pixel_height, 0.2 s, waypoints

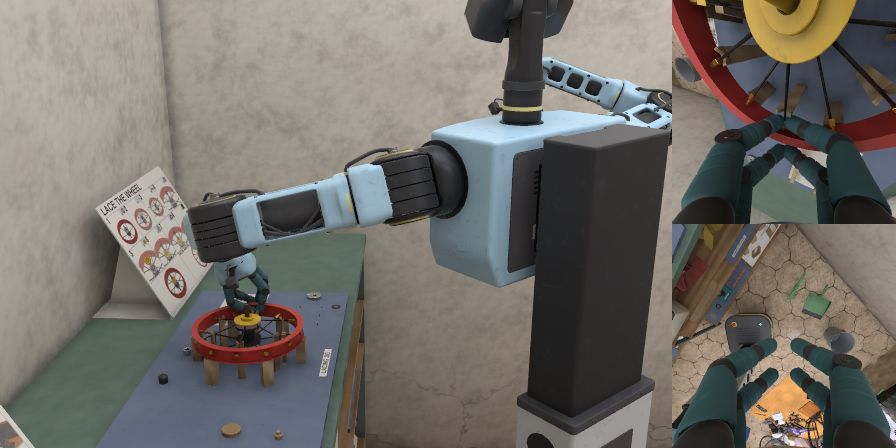R 402 350 1558, 0 100 0, 80 0 59, 13, tips 19 -14 131, 19 15 131, -19 15 131, -19 -14 131. L -180 595 1360, 34 91 23, -94 35 -3, 0, tips 18 8 129, 19 -7 130, -19 -5 130, -19 6 130. Base. Camera 683, -1 30 95, 100 2 0

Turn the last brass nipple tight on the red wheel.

R518161333t500501500i500500500m500499500 L254303088499497490500t500486493i500525484m500525484r500475484 B500500500
